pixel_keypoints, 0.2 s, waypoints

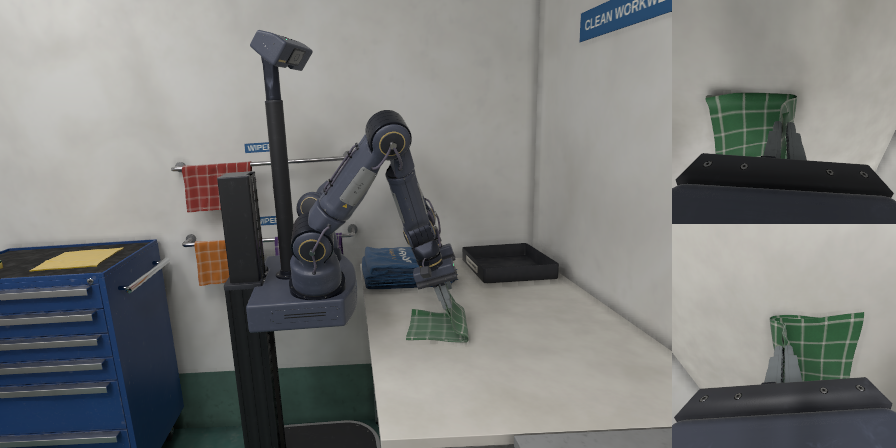R 311 224 1258, 38 90 21, -90 31 31, 2. L 343 192 1389, 36 93 6, 91 -33 -27, 7. Base. Camera 1420, -7 -97 -22

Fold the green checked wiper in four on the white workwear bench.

R583569510602621507598624505 L585544508607593505595598507
